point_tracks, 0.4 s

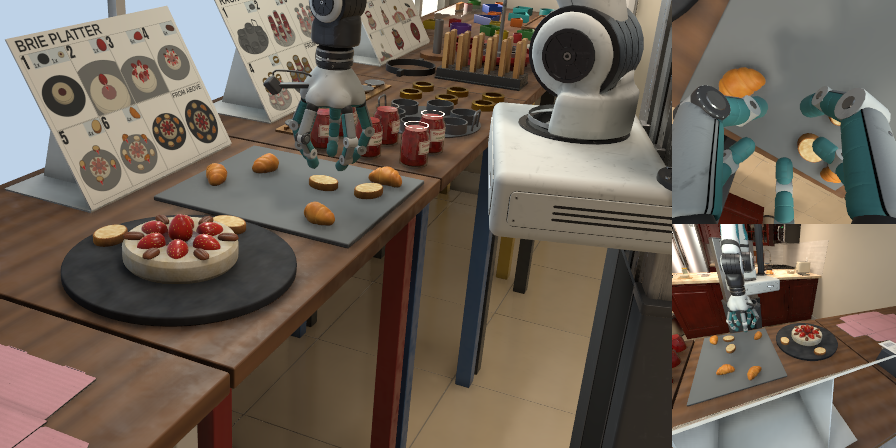R -11 -114 1391, -5 92 40, 67 -26 69, 58, tips 0 -37 146, 35 -12 146, 22 30 147, -22 30 146, -36 -12 146. Camera 1413, 4 -92 -40
0: (332.4, 82.9, 1.343)
1: (312.3, 159.1, 1.364)
2: (344.3, 149.4, 1.418)
3: (0.000, -0.037, 0.146)
4: (0.035, -0.012, 0.146)
5: (0.022, 0.030, 0.147)
6: (-0.022, 0.030, 0.146)
7: (-0.036, -0.012, 0.146)

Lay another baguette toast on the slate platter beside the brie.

0: (372.3, 76.1, 1.393)
1: (356.1, 150.7, 1.411)
2: (379.1, 139.7, 1.471)
4: (0.035, -0.011, 0.146)
